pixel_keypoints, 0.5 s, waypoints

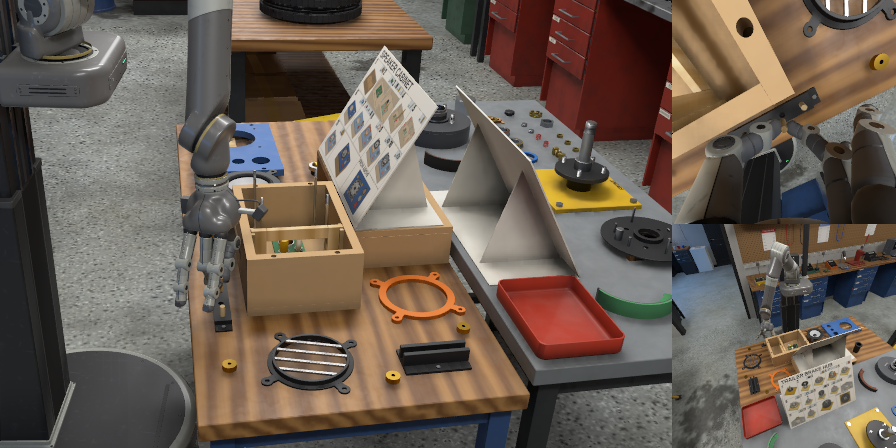R -218 96 1541, 2 92 40, -34 38 -86, 4, tips 0 -15 175, 30 103 173, 0 13 178, -30 95 177. Base. Camera 1694, 5 -88 -47

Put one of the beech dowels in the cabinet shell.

R396394498403482496397487499t500511496i500505497m500483492r500500500 B500500500
